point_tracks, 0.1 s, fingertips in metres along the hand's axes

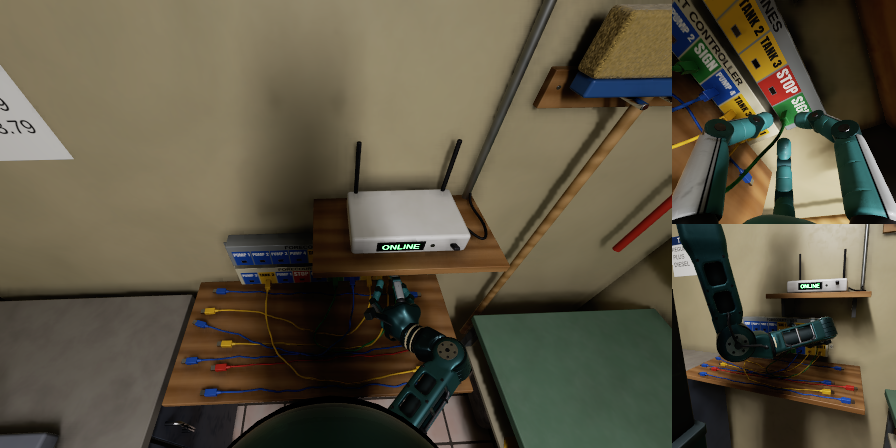R 140 149 759, -10 -64 76, 86 -45 -26, 30, tips 0 -23 152, 20 11 152, -20 12 152. Base. Camera 1732, 0 -68 -73
0: (400.9, 320.6, 0.668)
1: (379.8, 283.4, 0.766)
2: (396.9, 275.9, 0.753)
3 thumb: (0.000, -0.023, 0.152)
4 index: (0.020, 0.011, 0.152)
5 middle: (-0.020, 0.012, 0.152)
base: (0.000, 0.000, 0.000)

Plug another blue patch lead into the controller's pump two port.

0: (390.9, 325.9, 0.641)
1: (365.0, 289.9, 0.739)
2: (381.9, 280.0, 0.730)
4 index: (0.021, 0.012, 0.152)
